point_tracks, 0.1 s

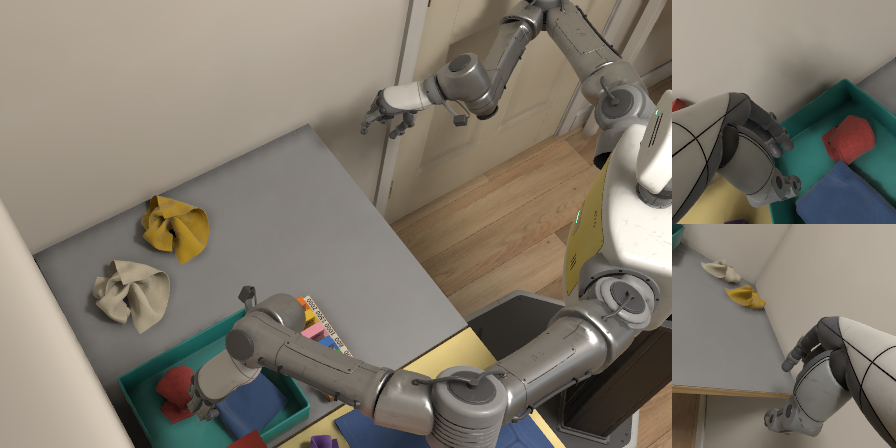R 97 -203 1761, -36 51 78, -93 -14 -34, 34, tips 13 16 134, 16 85 136, 7 47 81, -11 43 71. L -205 296 1399, -6 52 85, 83 -45 33, 32, tips 15 -27 134, 25 -74 136, 7 -75 135, -11 -76 131. Base. Camera 1504, 6 -52 -85
0: (402.3, 96.8, 1.667)
1: (390.0, 133.2, 1.771)
2: (367.8, 128.9, 1.752)
3: (0.013, 0.016, 0.134)
4: (0.016, 0.085, 0.136)
5: (0.007, 0.047, 0.081)
6: (-0.011, 0.043, 0.071)
10: (213.2, 366.6, 1.297)
11: (231.2, 384.0, 1.408)
12: (205.3, 399.3, 1.391)
13: (0.015, -0.027, 0.134)
14: (0.025, -0.074, 0.136)
15: (0.007, -0.075, 0.135)
16: (-0.011, -0.076, 0.131)
base: (0.000, 0.000, 0.000)

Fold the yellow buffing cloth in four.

0: (402.4, 96.7, 1.667)
1: (390.1, 133.2, 1.770)
2: (367.8, 128.8, 1.752)
10: (213.2, 366.7, 1.297)
11: (231.6, 384.0, 1.408)
12: (205.1, 399.5, 1.391)
13: (0.015, -0.026, 0.134)
14: (0.025, -0.075, 0.136)
16: (-0.011, -0.075, 0.131)
